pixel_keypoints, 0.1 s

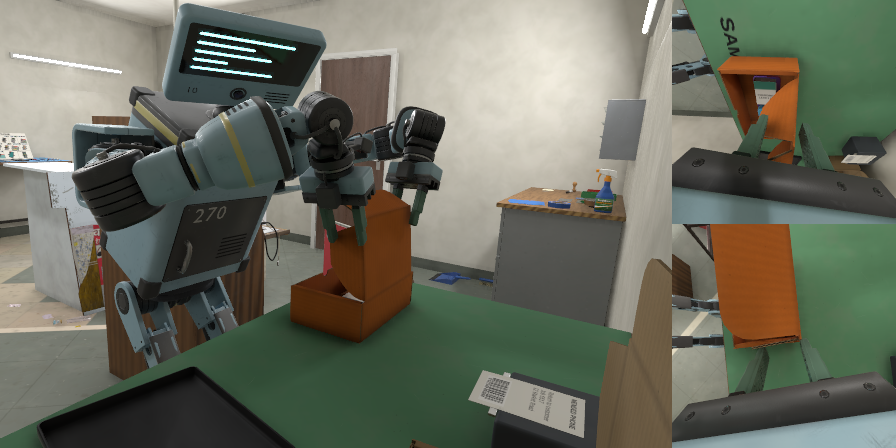R 19 20 734, 17 85 49, 90 7 -43, 44. L 144 -12 916, -26 96 -12, 73 11 -68, 44. Base. Camera 358, 4 -98 -20

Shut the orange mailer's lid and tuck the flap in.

R504421498497515498532518501 L576412502576491504553488498 B500500500
